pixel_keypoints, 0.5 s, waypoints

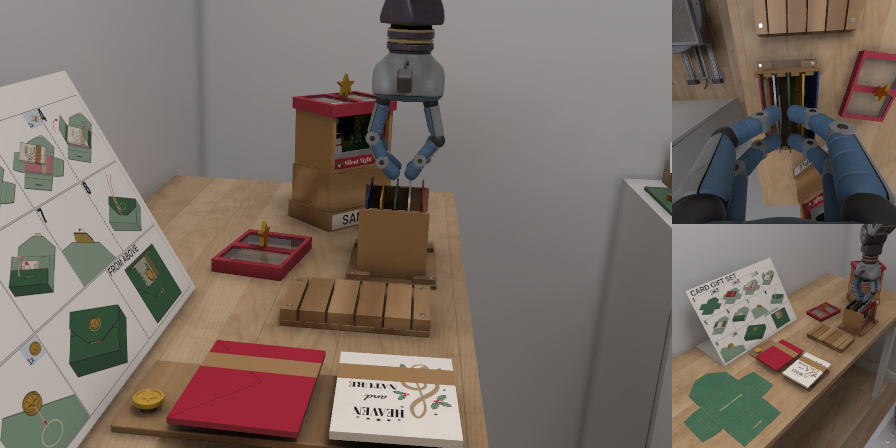R 90 -77 1027, -3 95 31, -99 -6 11, 5, tips 18 -10 146, 18 12 147, -18 11 146, -18 -11 146. Camera 383, 4 -95 -31

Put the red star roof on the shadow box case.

R469283496479420495457416499t500498500i500500500m500500499r500500500
